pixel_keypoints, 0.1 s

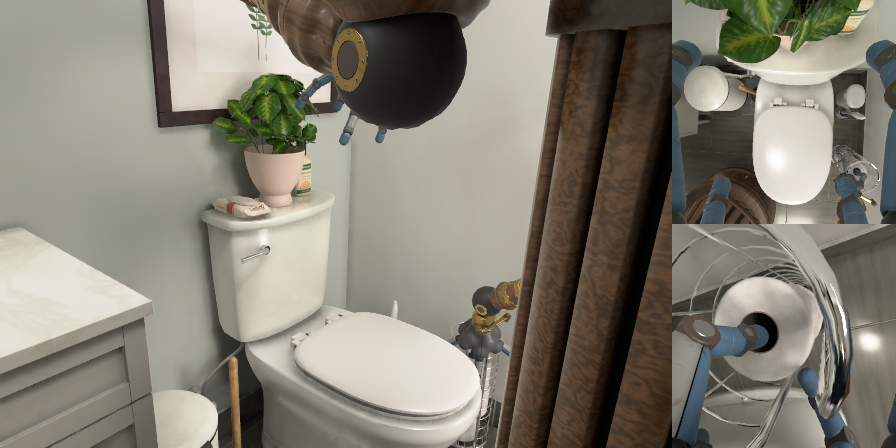R 425 428 1492, 5 78 63, -20 62 -76, 50, tips 0 -35 178, 144 0 159, 0 35 179, -144 0 159. L 13 -258 1214, -42 77 48, -7 -55 83, 195, tips 0 109 179, 110 0 179, 0 -109 179, -110 0 179. Camera 1167, 2 -95 -31

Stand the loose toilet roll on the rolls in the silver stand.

R643656493637681491638706496t500500500i500500500m500500500r500500500 L526279500t500500501i500500500m500500500r500500500
